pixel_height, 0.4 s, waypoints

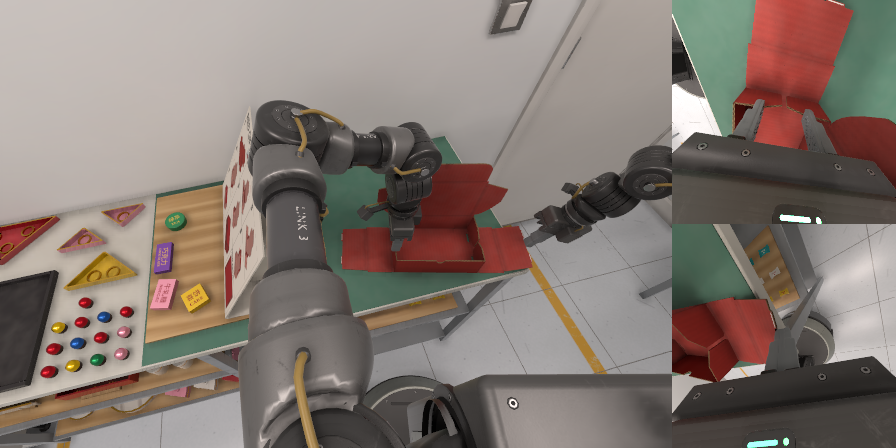R 478 738 410, -35 94 0, 94 35 -3, 0. L 124 695 409, 0 100 1, 2 -1 100, 53. Base. Camera 766, -3 84 54, 100 3 0

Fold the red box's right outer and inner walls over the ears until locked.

R524235048501500525500 L392237056497500500503 B500500500
